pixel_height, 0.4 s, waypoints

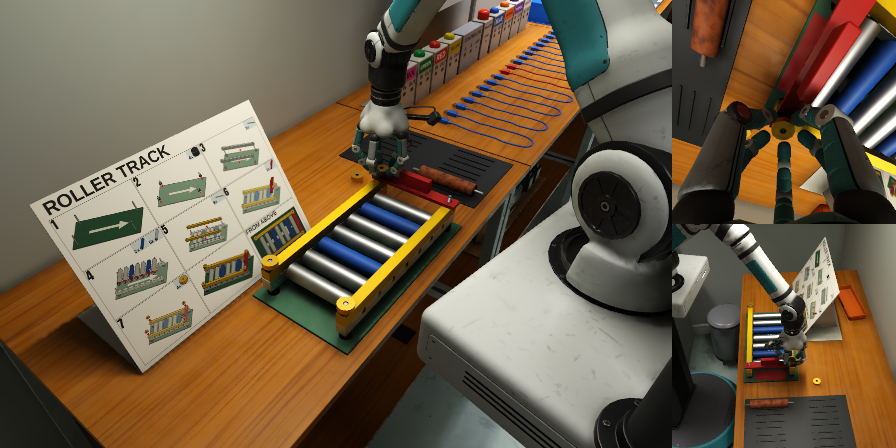R 93 567 904, 0 100 0, -90 0 -44, 36, tips 0 -26 147, 24 -5 146, 15 21 147, -15 21 147, -25 -8 147. Base. Camera 662, -1 63 78, 100 1 0

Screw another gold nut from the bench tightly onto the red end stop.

R381165092500400500496t500504500i497498502m498497500r502497500l504501500 B500500500
